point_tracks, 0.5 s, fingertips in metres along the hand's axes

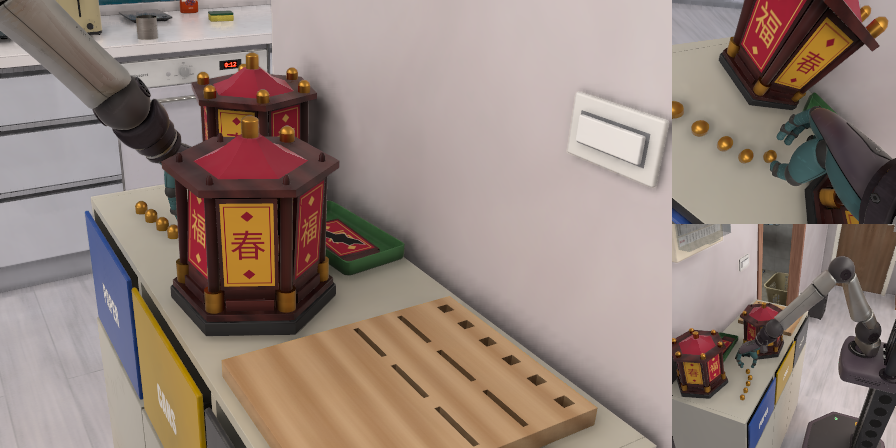R -223 -16 1225, -2 91 42, 75 -27 60, 32, tips 15 23 125, 24 70 125, 7 71 125, -10 40 66, -22 39 59. Base. Camera 1450, 2 -91 -42
0: (190.1, 141.1, 1.174)
1: (180.6, 217.1, 1.209)
2: (208.9, 208.5, 1.241)
3 thumb: (0.015, 0.023, 0.125)
4 index: (0.024, 0.070, 0.125)
5 middle: (0.007, 0.071, 0.125)
6 ring: (-0.010, 0.040, 0.066)
7 little: (-0.022, 0.039, 0.059)
base: (0.000, 0.000, 0.000)

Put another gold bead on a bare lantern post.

0: (191.0, 153.5, 1.182)
1: (181.5, 228.7, 1.217)
2: (209.5, 219.9, 1.248)
7 little: (-0.021, 0.039, 0.058)
